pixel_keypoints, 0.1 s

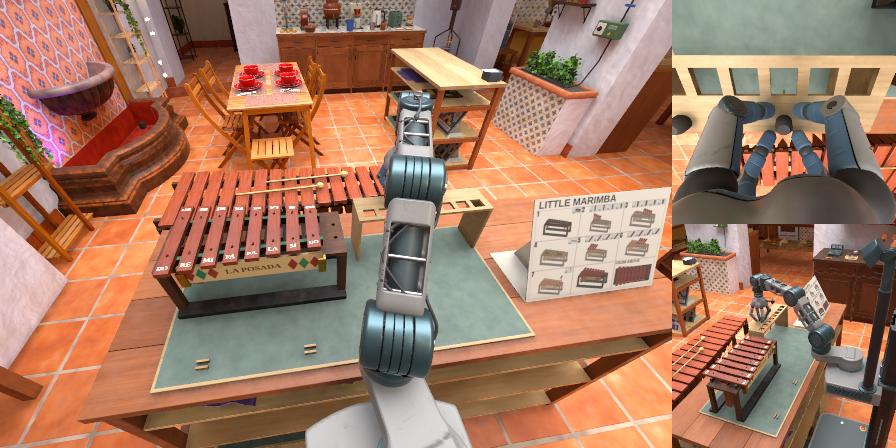R 186 -92 851, 0 73 68, -80 -41 44, 39, tips 0 -29 158, 29 0 157, 0 29 157, -29 0 157. Base. Head -8 43. Camera 723, 0 -73 -68

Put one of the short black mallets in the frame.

R566402500567458502552450497t500506500i495500500m500496500r504500500 B500500500
